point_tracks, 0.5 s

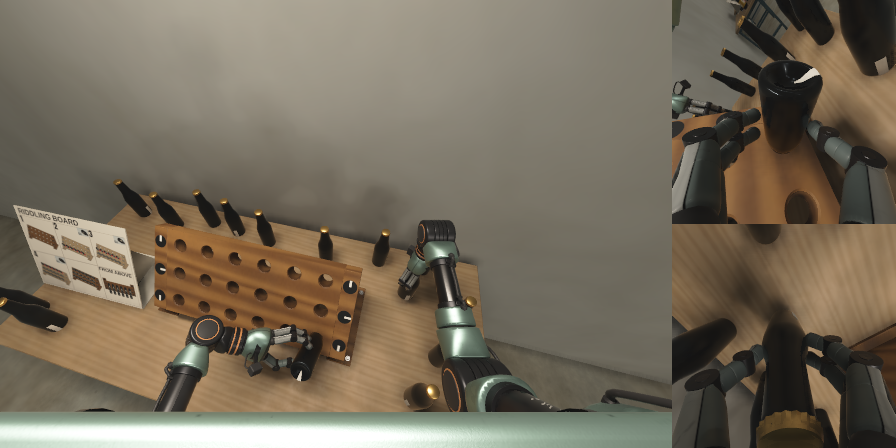R 241 170 796, -1 62 78, -71 55 -44, 42, tips 0 -29 145, 12 30 146, -12 29 146. L -91 330 650, 87 34 36, -44 86 25, 52, tips 0 35 145, 12 -34 147, -12 -34 147. Base. Head 0 52. Camera 862, 0 -62 -78
0: (421.8, 257.1, 0.702)
1: (416.9, 270.5, 0.809)
2: (405.6, 283.2, 0.782)
3: (0.000, -0.029, 0.145)
4: (0.012, 0.030, 0.146)
5: (-0.012, 0.029, 0.146)
10: (253.8, 343.1, 0.608)
11: (294.2, 360.9, 0.659)
12: (305.3, 340.5, 0.641)
13: (0.000, 0.035, 0.145)
14: (0.012, -0.034, 0.147)
15: (-0.012, -0.034, 0.147)
base: (0.000, 0.000, 0.000)
head: (0.000, 0.900)

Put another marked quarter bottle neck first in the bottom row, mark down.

0: (418.6, 237.6, 0.642)
1: (400.6, 249.6, 0.756)
2: (387.6, 252.9, 0.737)
3: (0.000, 0.002, 0.131)
4: (0.012, 0.003, 0.137)
5: (-0.012, 0.004, 0.138)
10: (236.0, 311.3, 0.586)
11: (282.5, 335.2, 0.622)
12: (290.6, 297.0, 0.631)
13: (0.000, 0.046, 0.145)
14: (0.012, -0.045, 0.147)
15: (-0.012, -0.045, 0.147)
head: (-0.002, 0.900)
